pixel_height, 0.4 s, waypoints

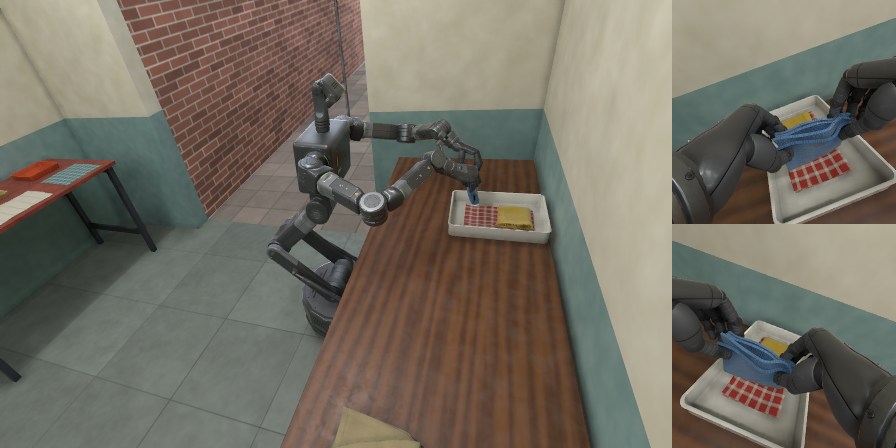R 435 786 1274, 30 90 33, 93 -20 -29, 7, tips 14 34 126, 21 55 126, 4 56 126, -13 47 121, -28 49 109. L 466 784 1365, 6 90 -44, -93 21 30, 9, tips 15 -36 124, 21 -59 125, 4 -60 125, -12 -55 122, -27 -57 109. Base. Camera 986, -8 58 81, 99 13 0

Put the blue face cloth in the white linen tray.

R469182200500500500493t502521493i500489496m500493497r500501501l500500500 L470171202500500500491t502487496i499506498m500502499r500500500l500499500 B581500501
